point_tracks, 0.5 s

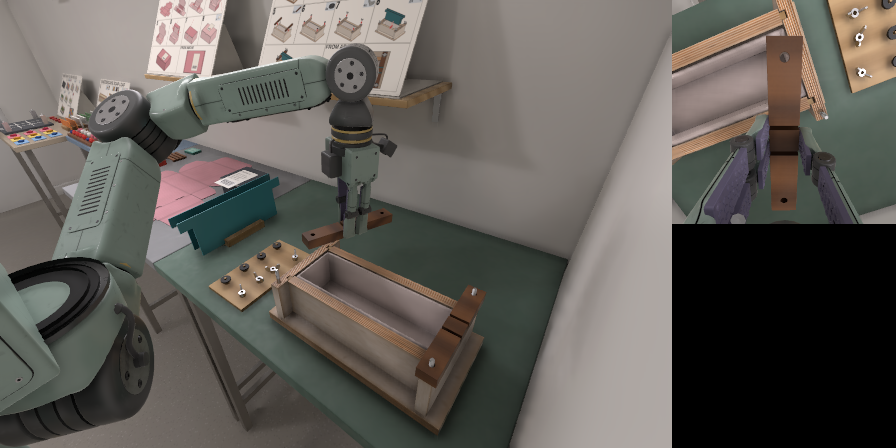R 24 -5 574, 0 84 54, -50 -47 73, 27. Base. Camera 478, -5 -84 -54
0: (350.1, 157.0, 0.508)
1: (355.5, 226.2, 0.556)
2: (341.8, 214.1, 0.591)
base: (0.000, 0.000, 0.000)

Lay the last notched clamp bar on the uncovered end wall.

0: (296.4, 166.7, 0.500)
1: (308.5, 231.4, 0.559)
2: (300.3, 227.7, 0.570)
